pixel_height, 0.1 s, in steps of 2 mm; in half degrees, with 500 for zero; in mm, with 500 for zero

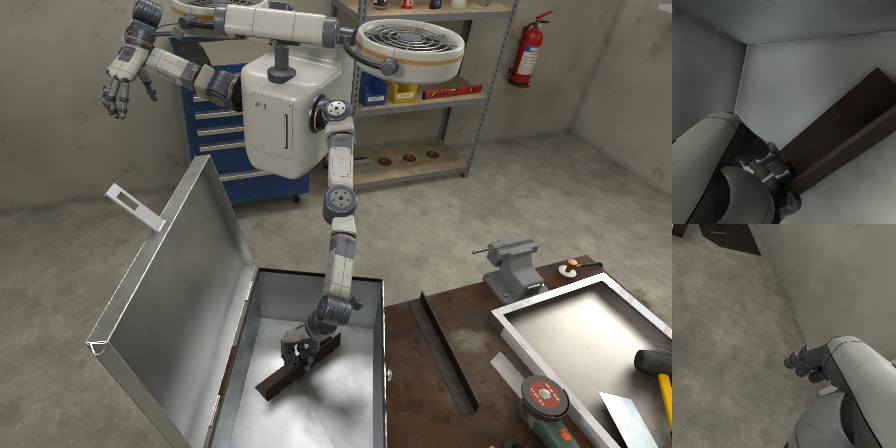R -463 526 1086, 0 100 0, -41 0 -91, 96, tips 15 -12 123, 21 106 124, 4 106 125, -13 107 122, -28 104 102. L -13 983 666, 3 94 -35, 72 -26 -64, 0, tips 14 -38 124, 21 -51 125, 4 -52 124, -13 -51 122, -28 -49 109. Camera 1815, 4 63 78, 100 -7 0

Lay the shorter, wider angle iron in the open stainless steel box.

R137104645 L300370416494482504500t502461478i497526485m501508496r501507497l500500500
